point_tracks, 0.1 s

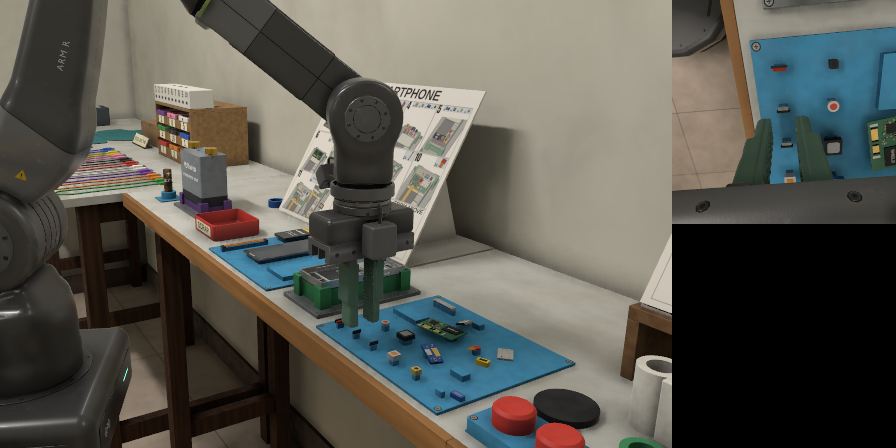R 28 101 747, 0 96 27, 85 -13 50, 18. Camera 333, 0 -96 -27
0: (361.2, 209.6, 0.715)
1: (345.7, 314.8, 0.737)
2: (373.4, 308.1, 0.756)

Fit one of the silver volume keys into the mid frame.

0: (361.1, 220.7, 0.718)
1: (345.6, 325.1, 0.741)
2: (373.2, 318.2, 0.760)
